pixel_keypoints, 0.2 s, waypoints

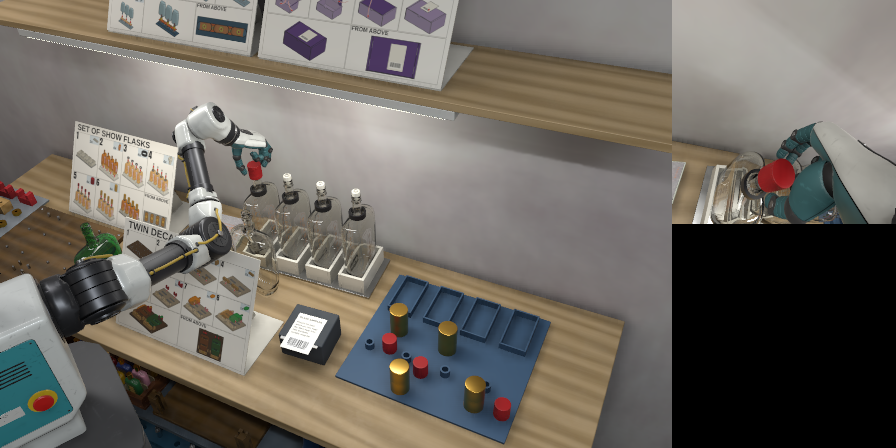R -222 -157 1782, 9 76 64, 76 -46 45, 44, tips 15 17 124, 24 76 126, 6 76 126, -10 40 66, -22 39 59. Base. Camera 1328, -8 -76 -65

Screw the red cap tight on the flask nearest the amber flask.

R410354500410422494423400505t500500500i500500500m500501500r500500500l500500500 B500500500
